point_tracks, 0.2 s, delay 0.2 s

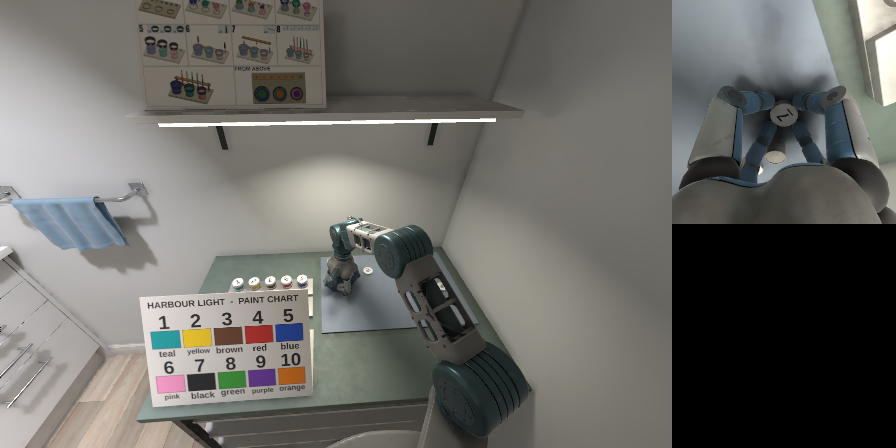R 23 240 928, 0 81 58, -32 -55 77, 41, tips 0 -30 158, 29 0 157, 0 30 157, -29 0 157. Base. Camera 1566, 0 -81 -59
0: (341.4, 262.9, 0.858)
1: (343.6, 291.1, 0.905)
2: (338.2, 279.2, 0.951)
3: (0.000, -0.030, 0.158)
4: (0.029, 0.000, 0.157)
5: (0.000, 0.030, 0.157)
6: (-0.029, 0.000, 0.157)
base: (0.000, 0.000, 0.000)

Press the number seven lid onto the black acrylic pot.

0: (341.3, 263.9, 0.862)
1: (342.5, 289.8, 0.916)
2: (339.0, 282.0, 0.947)
3: (0.000, -0.026, 0.158)
4: (0.026, 0.000, 0.158)
5: (0.000, 0.027, 0.157)
6: (-0.026, 0.000, 0.157)
